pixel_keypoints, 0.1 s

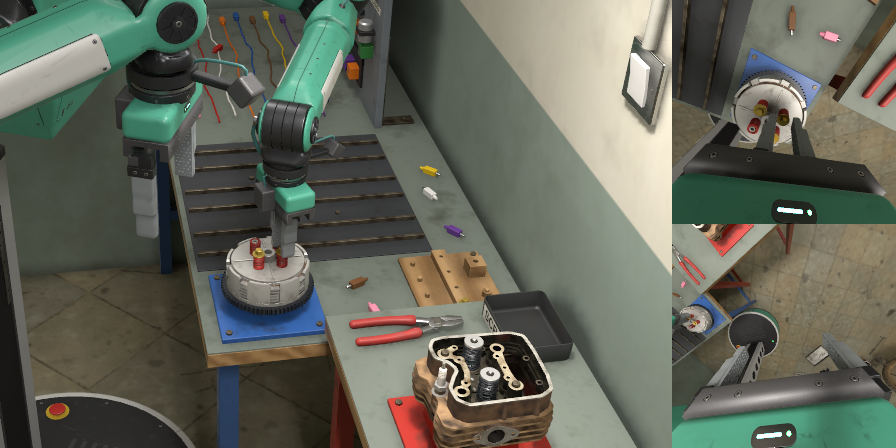R -176 -31 1162, -6 82 56, -20 54 -82, 110. L -82 31 1737, -6 83 56, 47 51 -72, 23. Base. Camera 1138, 5 -83 -56

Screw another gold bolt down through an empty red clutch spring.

R328300500350407500310504500 L449432501453538503440521498 B500500500
